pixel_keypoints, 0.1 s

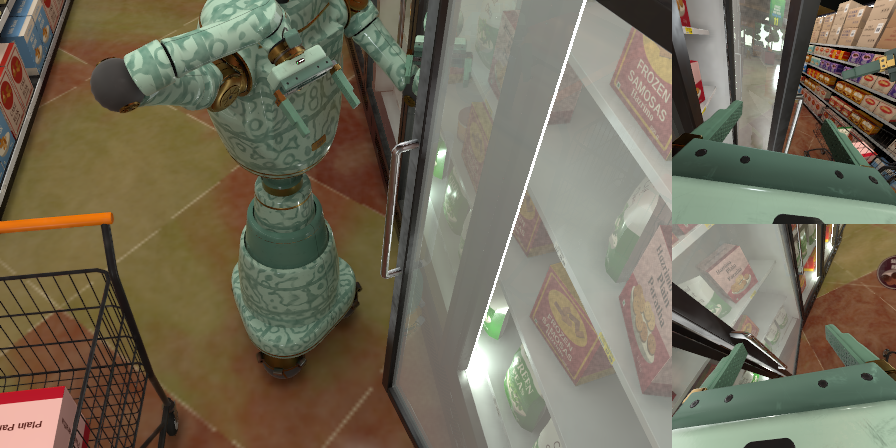R -13 -201 1143, 56 83 1, -76 52 -40, 110. L 212 -306 1302, -17 77 -62, -98 -10 15, 110. Camera 2081, 1 -68 -73

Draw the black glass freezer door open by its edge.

R480245512543298509494344503 L603232500
